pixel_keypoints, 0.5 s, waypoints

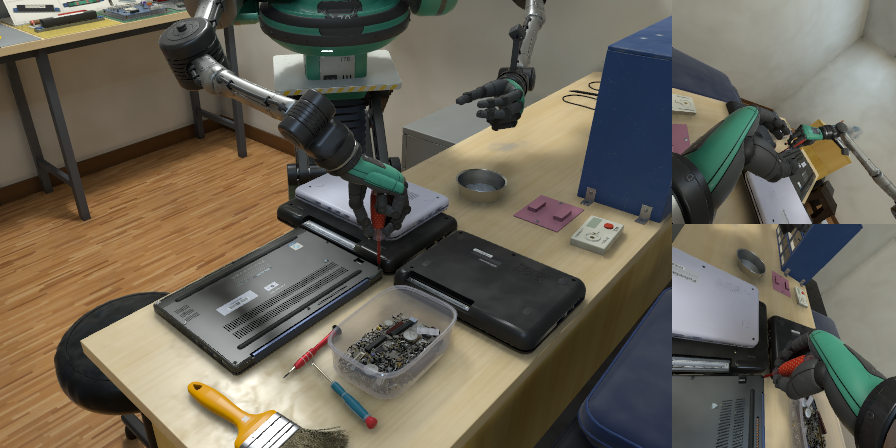R 66 4 938, 5 88 48, 95 -19 25, 9, tips 16 33 124, 24 57 125, 6 58 125, -10 43 56, -22 41 51. L 247 -215 1085, -89 27 -38, -46 -42 78, 42, tips 15 -18 124, 23 -75 126, 6 -75 125, -10 -40 66, -21 -39 60. Base. Camera 584, -2 -86 -51

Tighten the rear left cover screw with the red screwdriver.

R539397502535504504548502500t501515496i499494498m500493497r500500500l500500500 L687301500624314502648328498t500500500i500500500m500500500r500500500l500500500 B500500500
